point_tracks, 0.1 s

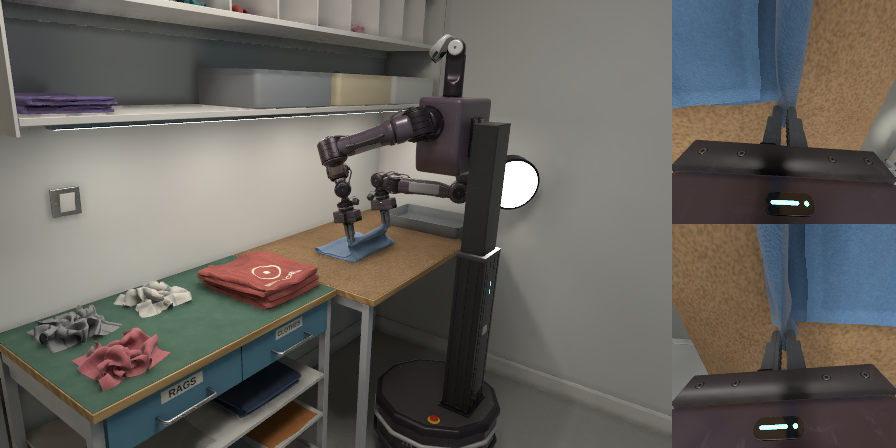R 232 4 2270, 16 98 13, -79 4 62, 6. L 61 63 2044, 16 98 14, 79 -4 -62, 6. Base. Camera 1517, 3 -96 -28
0: (381.8, 198.0, 2.253)
1: (388.1, 223.7, 2.262)
2: (383.2, 224.0, 2.278)
10: (345.4, 209.6, 2.028)
11: (352.4, 238.1, 2.036)
12: (347.4, 238.3, 2.052)
base: (0.000, 0.000, 0.000)

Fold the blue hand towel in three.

0: (378.3, 197.7, 2.264)
1: (384.8, 223.2, 2.271)
2: (380.5, 223.5, 2.286)
10: (341.7, 209.1, 2.039)
11: (349.0, 237.5, 2.046)
12: (344.4, 237.7, 2.061)
